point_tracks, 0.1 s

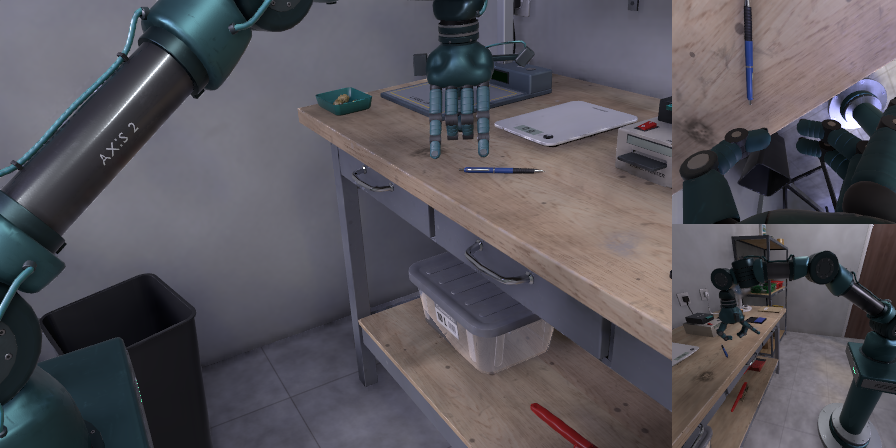R 200 -143 1022, 11 89 44, -20 45 -87, 25, tips 0 -23 128, 35 101 131, 12 20 130, -12 20 130, -35 101 131. Camera 1280, -11 -89 -44
0: (458.3, 57.7, 0.970)
1: (460.8, 128.8, 1.041)
2: (460.0, 138.0, 1.003)
3: (0.000, -0.023, 0.128)
4: (0.035, 0.101, 0.131)
5: (0.012, 0.020, 0.130)
6: (-0.012, 0.020, 0.130)
7: (-0.035, 0.101, 0.131)

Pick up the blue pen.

0: (463.5, 62.7, 1.000)
1: (467.6, 131.5, 1.071)
2: (462.8, 140.6, 1.033)
4: (0.035, 0.103, 0.129)
7: (-0.035, 0.103, 0.129)
